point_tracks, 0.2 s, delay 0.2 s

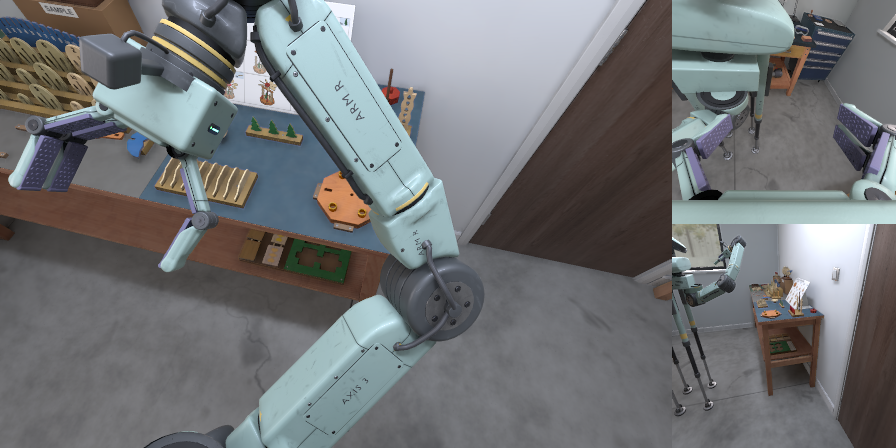R -198 4 288, -51 86 8, -86 -51 3, 120. Base. Camera 1541, 0 -51 -86
0: (169.4, 102.9, 0.279)
1: (172.0, 269.9, 0.286)
2: (34.2, 185.3, 0.290)
base: (0.000, 0.000, 0.000)

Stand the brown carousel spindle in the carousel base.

0: (244.0, 85.1, 0.334)
1: (256.6, 214.6, 0.288)
2: (113.5, 162.0, 0.302)
